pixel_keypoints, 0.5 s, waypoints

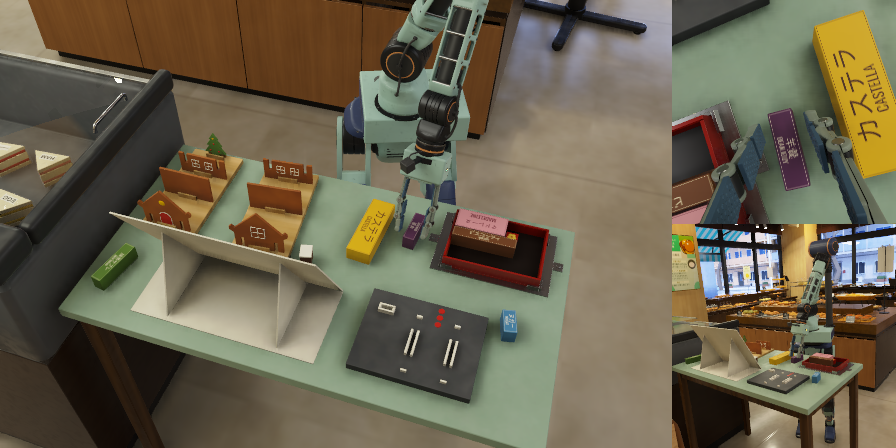R 176 3 1540, -15 89 44, -91 -30 30, 48. Base. Camera 1180, -1 -68 -73

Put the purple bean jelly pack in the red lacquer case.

R586430501582504504568498497
